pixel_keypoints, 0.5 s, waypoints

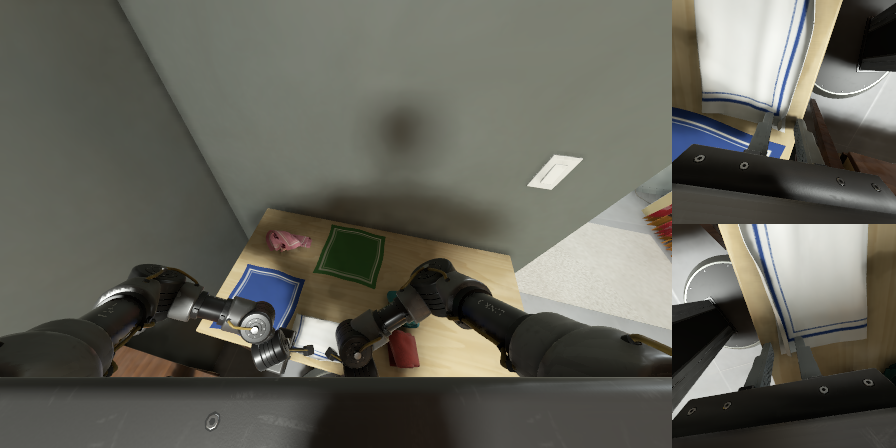R 65 451 704, 3 50 87, 24 -85 47, 30. L -153 413 733, 4 50 87, -24 85 -47, 30. Base. Head 0 52. Camera 1631, 0 -61 -79

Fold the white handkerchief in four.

R523714454518733446521704455 L440683456446705448452678456 B500500500
